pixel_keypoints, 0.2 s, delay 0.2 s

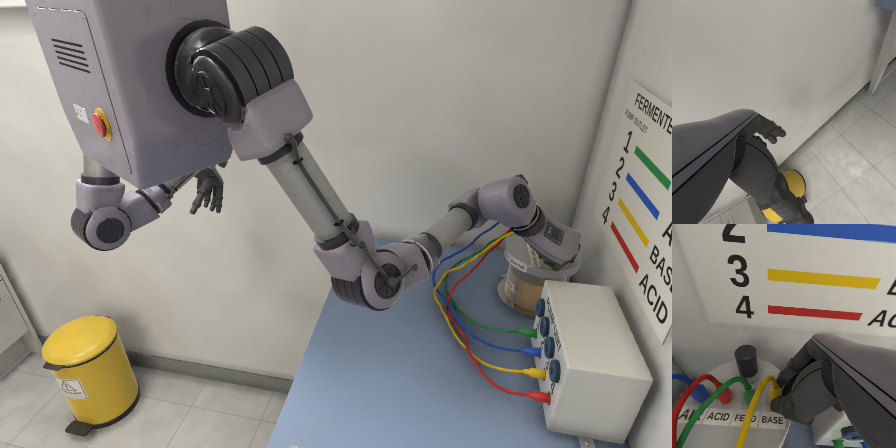R 459 67 936, 25 52 82, 88 24 -42, 6, tips 14 29 125, 21 52 126, 5 48 125, -12 43 55, -28 40 51. L -359 -42 1211, -28 95 15, -22 8 -97, 96, tips 15 12 123, 26 -105 124, 5 -106 125, -16 -106 122, -40 -102 103. Base. Camera 713, -4 -86 -50

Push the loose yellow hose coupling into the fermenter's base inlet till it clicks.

R720508507705548505716552508t504530489i498480491m500488493r500500500l500500500 L379413500357478500378474500 B500500500
